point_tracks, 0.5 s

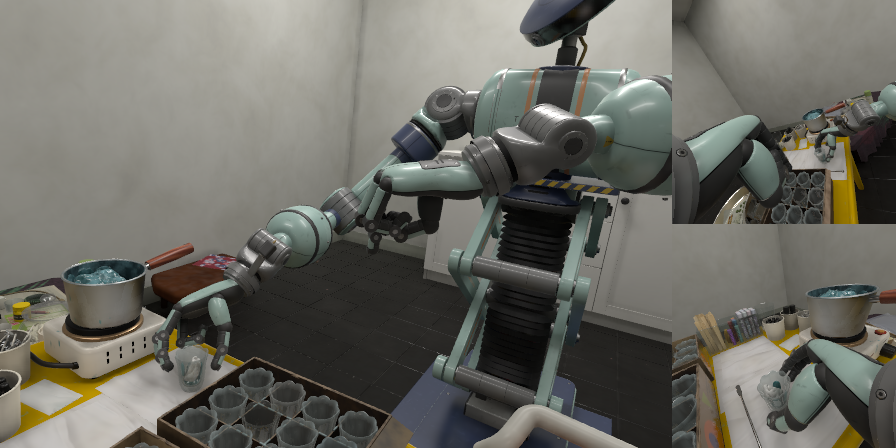R -215 205 636, 2 88 -47, -99 -5 -15, 54, tips 15 12 124, 24 81 125, 6 81 125, -10 41 64. L 47 26 503, -42 84 34, 91 40 12, 0, tips 21 -44 80, 17 -48 125, 6 -43 74, -10 -40 66. Camera 896, 8 -97 -22
0: (200.9, 283.8, 0.692)
1: (216.5, 360.4, 0.642)
2: (165.0, 360.2, 0.630)
3: (0.015, 0.012, 0.124)
4: (0.024, 0.081, 0.125)
5: (0.006, 0.081, 0.125)
6: (-0.010, 0.041, 0.064)
10: (424.7, 153.5, 0.462)
11: (382.3, 248.2, 0.504)
12: (367.1, 241.5, 0.502)
13: (0.021, -0.044, 0.080)
14: (0.017, -0.048, 0.125)
15: (0.006, -0.043, 0.074)
16: (-0.010, -0.040, 0.066)

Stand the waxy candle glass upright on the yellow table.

0: (204.7, 259.0, 0.708)
1: (223.0, 331.9, 0.659)
2: (167.2, 331.1, 0.646)
3: (0.015, 0.008, 0.124)
4: (0.024, 0.085, 0.125)
5: (0.006, 0.086, 0.125)
6: (-0.010, 0.041, 0.065)
13: (0.021, -0.044, 0.081)
14: (0.017, -0.048, 0.124)
15: (0.006, -0.043, 0.075)
